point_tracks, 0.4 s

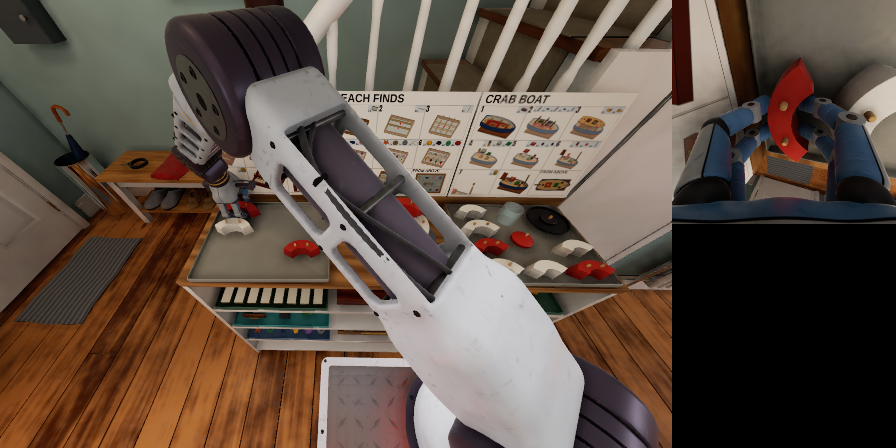R -311 -56 741, 0 43 90, 0 90 -43, 26, tips 18 -20 146, 18 22 146, -18 24 146, -18 -19 146. Base. Camera 552, 0 -66 -76
0: (223.0, 184.4, 0.632)
1: (240.8, 199.7, 0.750)
2: (238.3, 211.9, 0.731)
3: (0.018, -0.020, 0.146)
4: (0.018, 0.022, 0.146)
5: (-0.018, 0.024, 0.146)
6: (-0.018, -0.019, 0.146)
base: (0.000, 0.000, 0.000)

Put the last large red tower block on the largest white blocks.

0: (221.8, 170.7, 0.592)
1: (241.4, 191.2, 0.707)
2: (239.0, 199.6, 0.694)
3: (0.019, 0.001, 0.137)
4: (0.018, -0.010, 0.131)
5: (-0.018, -0.006, 0.134)
6: (-0.018, 0.010, 0.132)
